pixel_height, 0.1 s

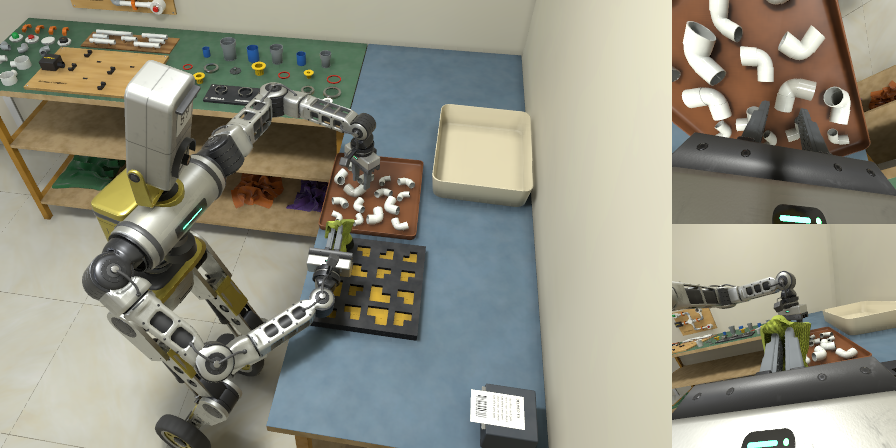R -17 1134 1040, 19 -21 96, 98 0 -19, 6. L 57 1234 1335, 0 100 0, -62 0 78, 40. Base. Camera 1292, -1 73 68, 100 2 0

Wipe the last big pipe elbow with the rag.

R336229158500500500499 L360183045500500500500 B500500500
